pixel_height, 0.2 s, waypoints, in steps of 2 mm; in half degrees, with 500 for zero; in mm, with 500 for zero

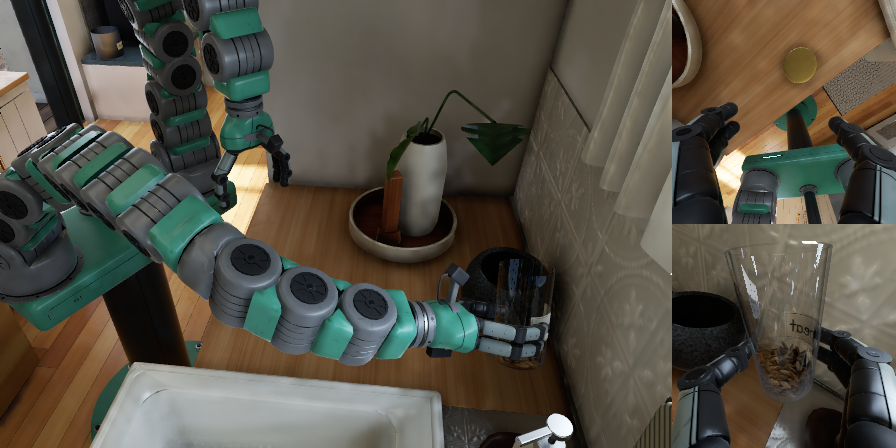R 257 541 467, 94 25 23, 32 -37 -87, 62, tips 0 -39 145, 12 40 146, -12 40 146. L -141 497 733, 0 100 -1, -74 0 -67, 100, tips 0 59 145, 12 -58 147, -12 -58 147. Camera 1600, 0 62 79, 100 -1 0

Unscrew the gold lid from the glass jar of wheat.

R521313529481500500485t500536489i500470492m500469492 L250159567501500501501t500500500i500500500m500500500
